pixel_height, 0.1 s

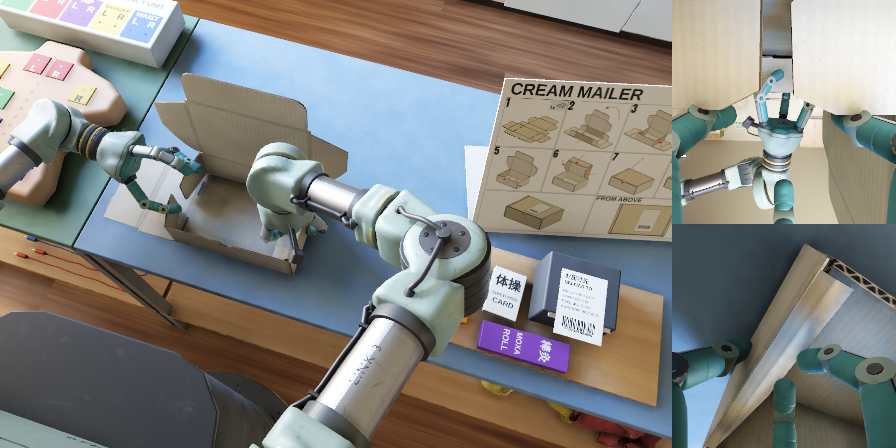R -78 877 383, -1 99 13, -96 -5 29, 32, tips 0 -36 146, 16 11 143, -15 9 142. L -263 818 440, 91 25 -32, 16 50 85, 82, tips 0 49 147, 43 -25 147, -42 -25 146. Base. Camera 921, 1 92 40, 100 -1 0

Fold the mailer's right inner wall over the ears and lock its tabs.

R292225038517501490468t500534484i470481476m529483477 L186189085500500500522t500508500i528501496m500500500 B500500500
